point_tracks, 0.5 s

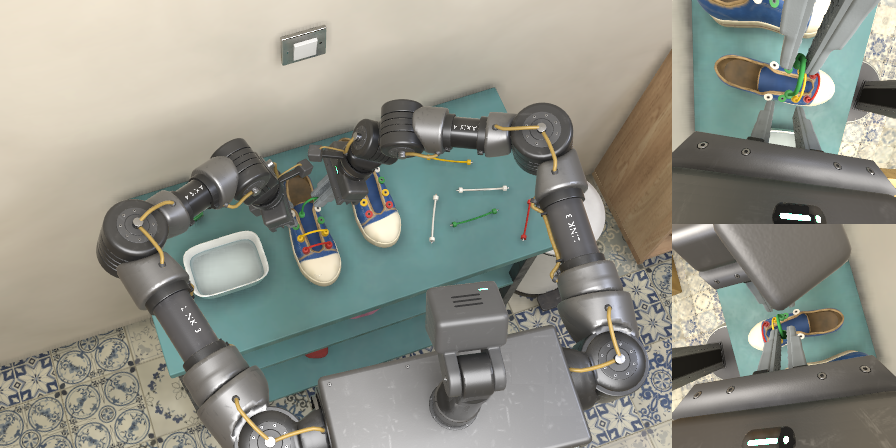R -32 -51 1845, -50 45 74, -27 -89 36, 10. L -92 -19 1877, 28 29 92, 26 89 -36, 27. Base. Camera 2674, 3 -38 -92
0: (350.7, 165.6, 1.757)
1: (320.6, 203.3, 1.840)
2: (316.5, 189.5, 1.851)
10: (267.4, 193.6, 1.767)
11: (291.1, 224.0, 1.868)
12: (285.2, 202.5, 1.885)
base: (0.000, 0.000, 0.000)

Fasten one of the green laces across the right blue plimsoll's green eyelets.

0: (350.5, 165.7, 1.756)
1: (319.7, 201.0, 1.841)
2: (317.0, 191.9, 1.848)
10: (269.4, 192.7, 1.766)
11: (290.5, 224.0, 1.868)
12: (284.7, 202.6, 1.886)
